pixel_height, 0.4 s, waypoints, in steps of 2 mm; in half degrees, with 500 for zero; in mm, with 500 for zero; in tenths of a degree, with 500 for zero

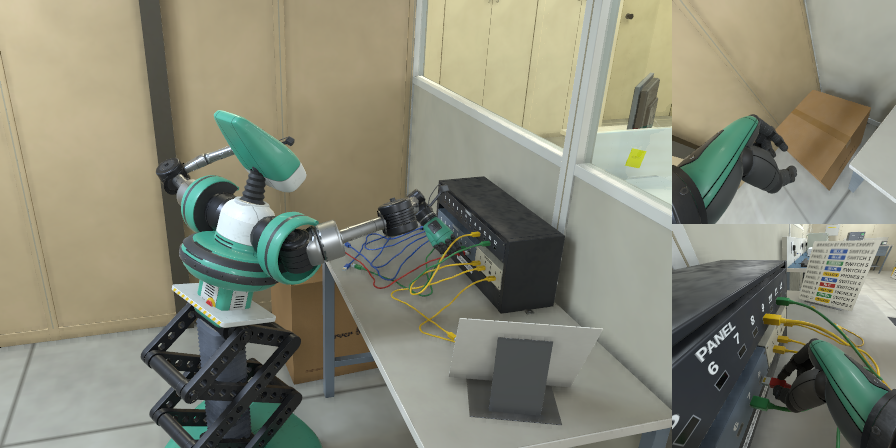R 400 913 1818, 60 79 8, 17 -3 -98, 2, tips 15 34 124, 16 57 126, 7 45 62, -10 43 56, -22 42 51. L -193 815 2198, 22 98 -3, -13 0 -99, 14, tips 15 -27 124, 15 -68 126, 6 -43 74, -10 -40 66, -21 -39 59. Base. Camera 1776, 0 41 91, 100 0 0

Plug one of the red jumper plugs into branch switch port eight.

R461250432500500500498t503523491i505476489m500499501r500500500l500500500 L283181481500500500501t500500500i500500500m500500500r500500500l500500500 B500500500
